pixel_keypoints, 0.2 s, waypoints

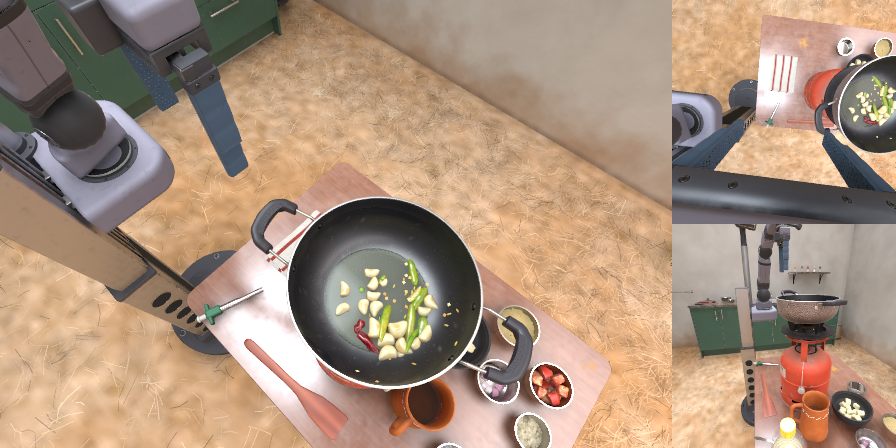R -157 -109 390, 1 46 89, 71 63 -33, 128. Camera 912, 1 -44 -90

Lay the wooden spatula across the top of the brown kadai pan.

R293317578339396566379503503
